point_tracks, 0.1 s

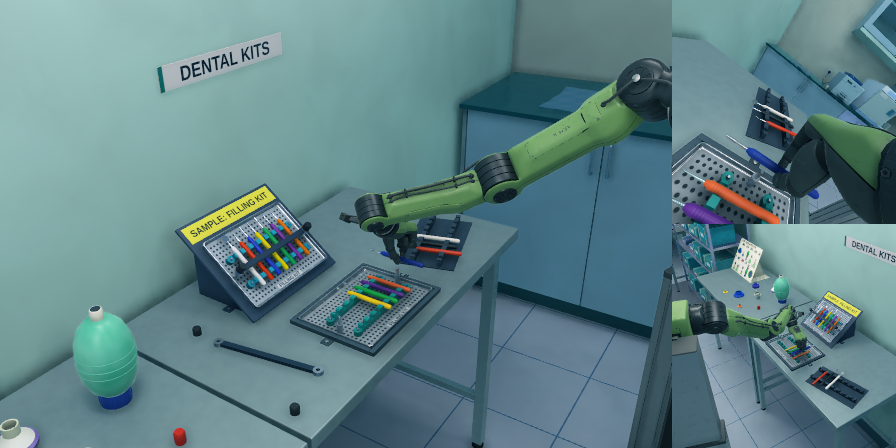R 158 81 1659, 15 83 54, 60 -51 62, 1, tips 16 35 124, 16 57 125, 7 45 62, -11 43 56. Base. Camera 917, -4 -89 -45
0: (394.3, 214.9, 1.595)
1: (396.9, 258.0, 1.653)
2: (401.5, 253.5, 1.666)
3: (0.016, 0.035, 0.124)
4: (0.016, 0.057, 0.125)
5: (0.007, 0.045, 0.062)
6: (-0.011, 0.043, 0.056)
base: (0.000, 0.000, 0.000)

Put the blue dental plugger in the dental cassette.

0: (392.1, 216.8, 1.591)
1: (395.2, 259.7, 1.650)
2: (399.6, 255.3, 1.662)
3: (0.017, 0.046, 0.120)
4: (0.017, 0.047, 0.122)
base: (0.044, 0.000, 0.009)
